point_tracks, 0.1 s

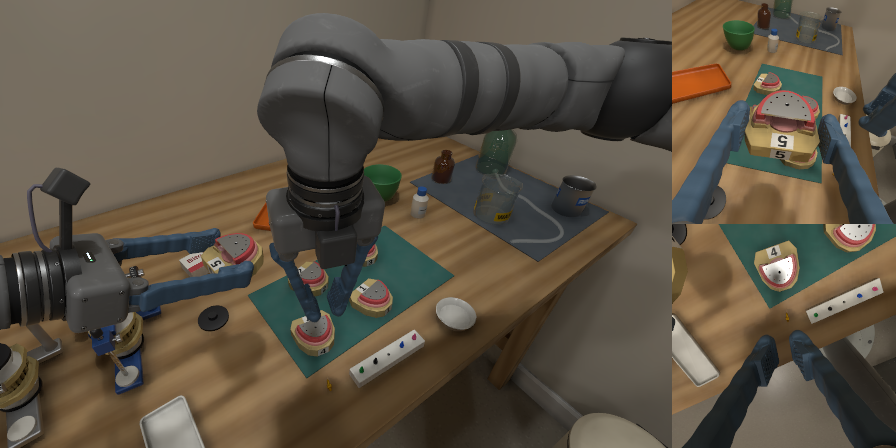R -14 93 413, -3 74 68, 96 -17 23, 13. L -142 42 434, 68 -7 73, 67 46 -58, 67. Camera 508, 0 -79 -62
0: (323.9, 228.3, 0.332)
1: (309.7, 304.9, 0.409)
2: (336.2, 298.6, 0.417)
10: (110.8, 273.9, 0.347)
11: (239.2, 275.7, 0.409)
12: (205.7, 239.4, 0.460)

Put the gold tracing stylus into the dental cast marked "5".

0: (325.2, 280.0, 0.375)
1: (311.7, 340.4, 0.452)
2: (335.8, 334.3, 0.460)
10: (110.6, 273.9, 0.347)
11: (237.0, 273.3, 0.412)
12: (207.3, 241.1, 0.456)
